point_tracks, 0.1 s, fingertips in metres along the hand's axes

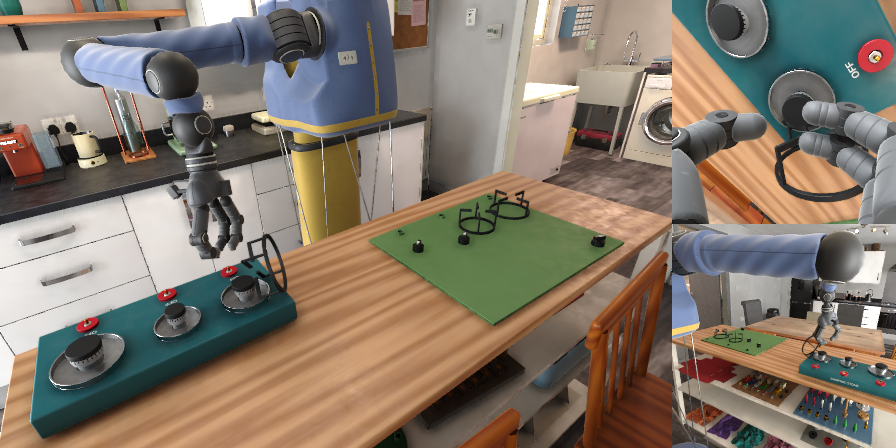R -245 62 793, 13 96 25, 18 -27 95, 29, tips 0 -27 159, 15 25 160, -15 25 160. Base. Camera 584, -7 -88 -47
0: (208.5, 197.0, 0.764)
1: (215.1, 255.7, 0.770)
2: (225.9, 247.9, 0.816)
3 thumb: (0.000, -0.027, 0.159)
4 index: (0.015, 0.025, 0.160)
5 middle: (-0.015, 0.025, 0.160)
base: (0.000, 0.000, 0.000)

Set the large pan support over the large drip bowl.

0: (216.1, 191.1, 0.808)
1: (223.7, 246.6, 0.797)
2: (233.4, 242.2, 0.845)
